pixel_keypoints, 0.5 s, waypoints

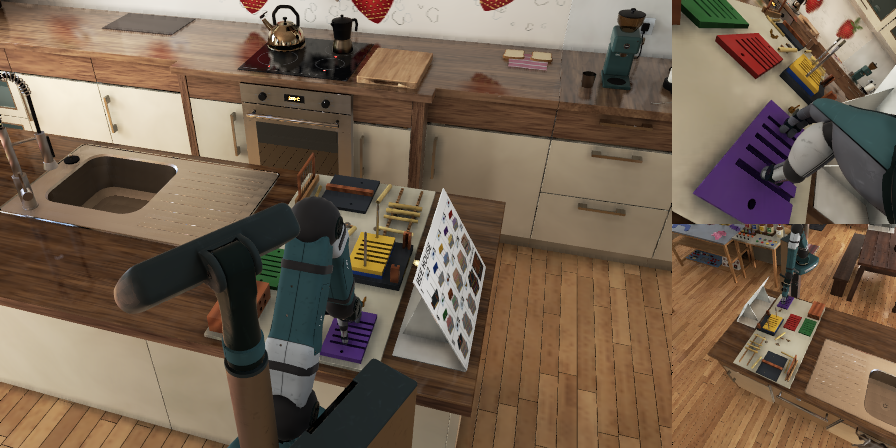R 35 276 1626, 2 80 60, 30 -58 76, 61, tips 15 9 125, 21 84 126, 4 86 125. Base. Camera 1227, -2 -81 -59

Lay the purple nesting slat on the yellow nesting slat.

R517498468514566473520541467t501522498i500488499m500493499 B500500500
